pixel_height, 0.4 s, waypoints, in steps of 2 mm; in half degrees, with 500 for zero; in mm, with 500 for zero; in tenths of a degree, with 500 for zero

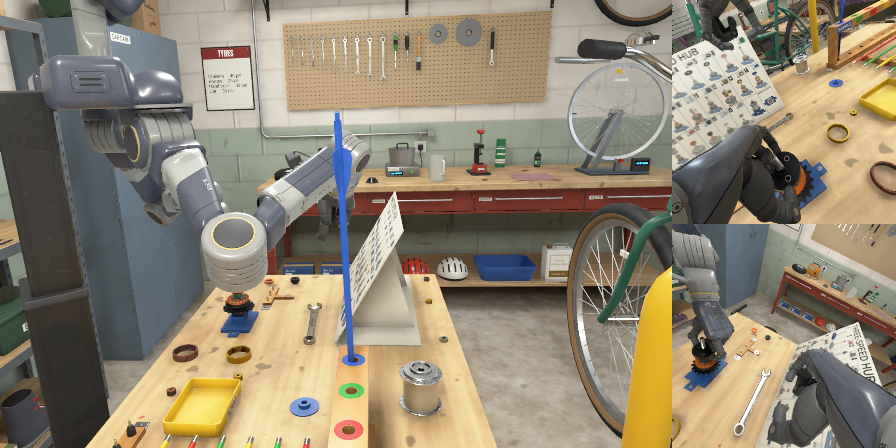R -44 295 994, -25 97 1, 3 0 100, 21, tips 17 22 107, 17 72 108, 6 44 74, -10 40 66, -21 39 59. L -255 426 1066, -12 95 -28, -97 -5 25, 31, tips 16 -16 109, 16 -77 108, 6 -45 62, -10 -43 56, -22 -42 51. Base. Camera 1393, -1 26 97, 100 3 0

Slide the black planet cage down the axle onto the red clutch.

R320237549500500500499t500500500i500500500m500500500r500500500l501501500 L236290475500500500485t500497500i500502500m500500500r500501500l500500500 B500500500
